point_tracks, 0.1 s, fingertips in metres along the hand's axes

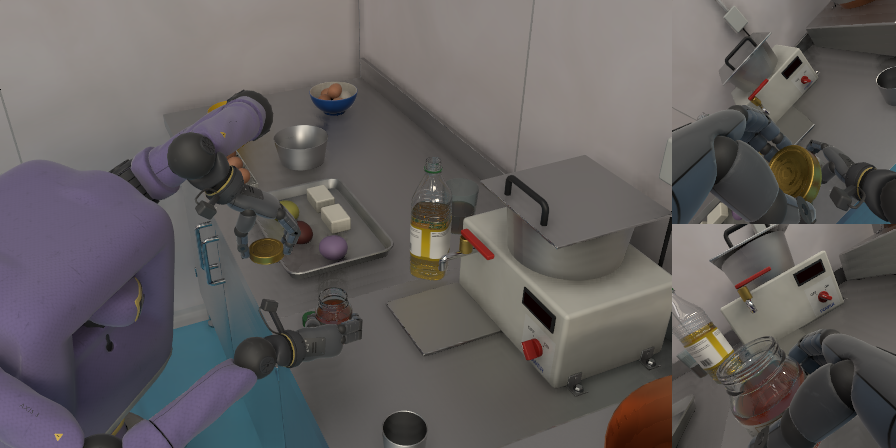R -2 182 1387, 22 -20 96, 98 8 -20, 63, tips 16 -2 106, 26 76 107, 7 76 107. L -114 38 1215, 3 84 55, -97 16 -20, 51, tips 17 -6 106, 26 -72 106, 7 -72 106. Camera 978, -4 -84 -55
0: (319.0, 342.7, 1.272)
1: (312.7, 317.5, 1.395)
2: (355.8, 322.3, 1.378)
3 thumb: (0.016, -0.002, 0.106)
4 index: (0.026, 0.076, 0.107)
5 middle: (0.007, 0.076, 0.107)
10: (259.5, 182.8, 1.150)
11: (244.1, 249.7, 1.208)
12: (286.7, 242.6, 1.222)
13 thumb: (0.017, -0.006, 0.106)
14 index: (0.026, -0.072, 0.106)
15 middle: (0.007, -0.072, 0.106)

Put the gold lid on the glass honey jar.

0: (296.3, 349.9, 1.256)
1: (295.7, 324.1, 1.377)
2: (331.1, 328.1, 1.364)
3 thumb: (0.019, 0.030, 0.105)
4 index: (0.026, 0.053, 0.102)
5 middle: (0.007, 0.063, 0.106)
10: (261.2, 195.4, 1.161)
11: (250.3, 260.2, 1.222)
12: (283.5, 254.5, 1.233)
13 thumb: (0.019, -0.039, 0.100)
14 index: (0.026, -0.049, 0.100)
15 middle: (0.007, -0.059, 0.104)
